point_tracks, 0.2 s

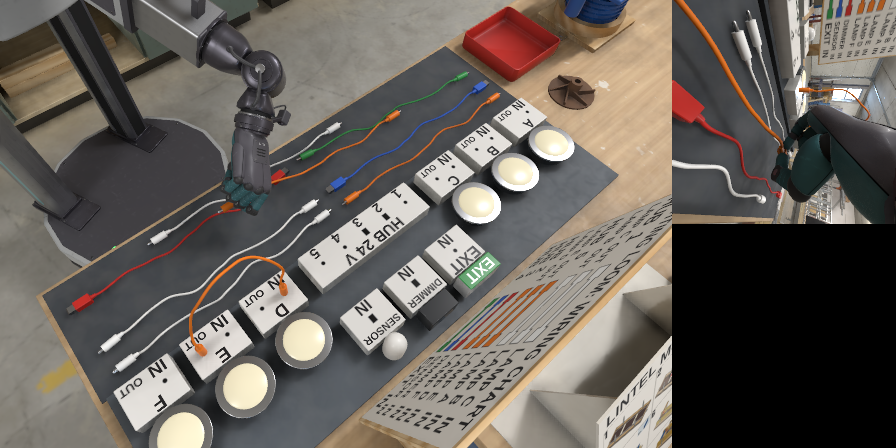R -187 -33 833, -66 63 41, 49 77 -41, 0, tips 18 36 105, 19 56 103, 7 32 71, -8 28 67, -17 29 61. Base. Camera 769, 1 -49 -87
0: (269.5, 157.3, 0.784)
1: (226.6, 199.9, 0.837)
2: (231.1, 208.5, 0.829)
3: (0.018, 0.036, 0.105)
4: (0.019, 0.056, 0.103)
5: (0.007, 0.032, 0.071)
6: (-0.008, 0.028, 0.067)
7: (-0.017, 0.029, 0.061)
base: (0.000, 0.000, 0.000)

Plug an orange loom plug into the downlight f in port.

0: (238.7, 169.4, 0.752)
1: (200.9, 212.6, 0.814)
2: (205.4, 221.8, 0.806)
3: (0.020, 0.053, 0.093)
4: (0.023, 0.040, 0.091)
6: (-0.008, 0.028, 0.064)
7: (-0.015, 0.030, 0.064)
